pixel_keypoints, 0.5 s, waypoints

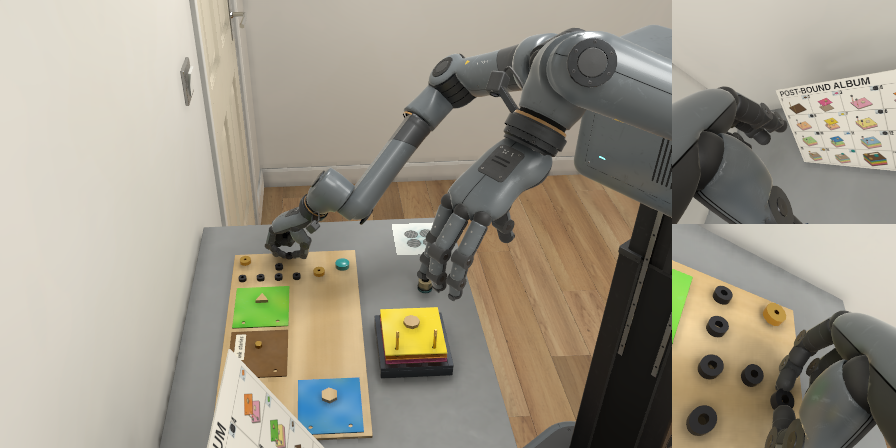R -107 74 1617, 3 82 57, -92 -20 34, 4, tips 17 30 107, 25 58 109, 6 44 68, -13 40 61. L 152 32 800, 3 82 58, 79 -37 49, 96, tips 17 13 122, 29 -106 123, 6 -107 125, -18 -107 121. Base. Camera 1858, -3 -82 -58

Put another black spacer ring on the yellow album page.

R449475496455541496449539495t501506498i500493497m500500496r500501496 L641404500 B500500500
